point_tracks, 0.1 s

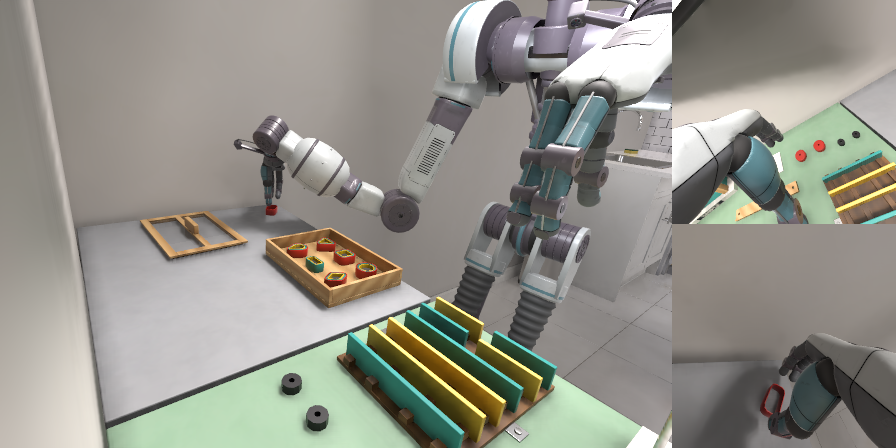R -219 -94 1258, -7 94 34, 6 -34 94, 65, tips 21 15 153, 34 100 155, 9 101 154. L 221 -23 357, -7 94 34, 77 -16 61, 119, tips 22 14 152, 30 -130 154, 6 -130 154. Base. Camera 416, 7 -94 -34
0: (271.2, 160.5, 1.217)
1: (267.8, 198.9, 1.218)
2: (273.5, 192.3, 1.298)
3: (0.021, 0.015, 0.153)
4: (0.034, 0.100, 0.155)
5: (0.009, 0.101, 0.154)
10: (602.9, 64.5, 0.316)
11: (588.8, 191.0, 0.400)
12: (530.9, 208.7, 0.315)
13: (0.022, 0.014, 0.152)
14: (0.030, -0.130, 0.154)
15: (0.006, -0.130, 0.154)
base: (0.000, 0.000, 0.000)

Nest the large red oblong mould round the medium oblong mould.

0: (271.2, 164.5, 1.222)
1: (267.9, 202.8, 1.223)
2: (273.4, 195.9, 1.303)
3: (0.021, 0.017, 0.153)
5: (0.009, 0.100, 0.154)
10: (602.9, 64.4, 0.317)
11: (588.7, 190.9, 0.400)
12: (530.9, 208.5, 0.315)
